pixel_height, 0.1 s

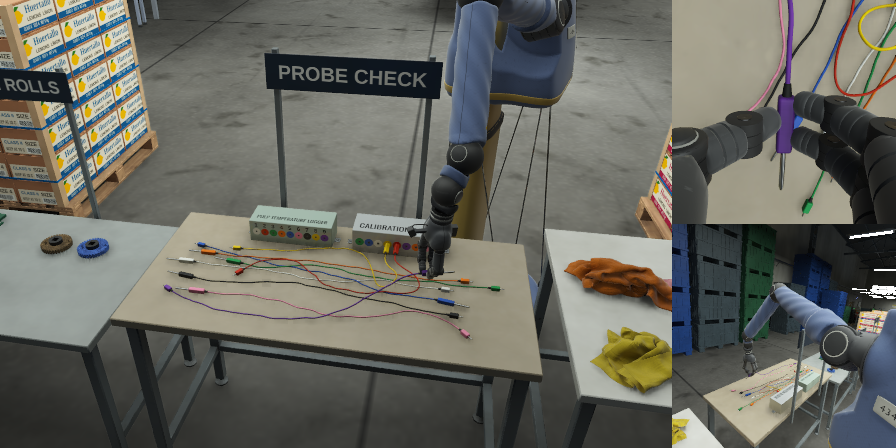R 254 965 1284, -7 99 10, -11 -11 99, 7, tips 0 -14 175, 15 16 178, -15 16 177. Base. Camera 1123, 0 54 84, 100 0 0

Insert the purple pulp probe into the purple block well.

R425260161507482502493t500530483i500476488m500476489 B500500500
